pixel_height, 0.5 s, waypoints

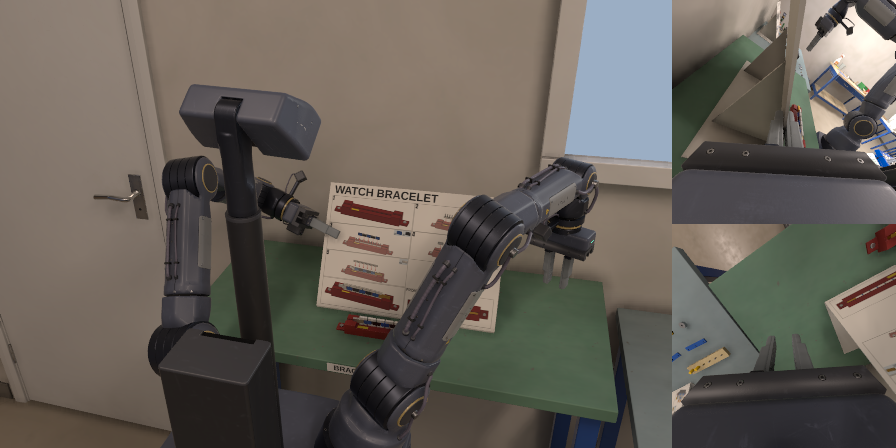R 422 706 1072, 0 100 0, -76 0 66, 23. L -26 727 1331, 85 29 -43, -25 -50 -83, 3. Base. Camera 887, -2 47 88, 100 3 0

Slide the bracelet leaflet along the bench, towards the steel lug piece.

R555278180 L290227159500500501498
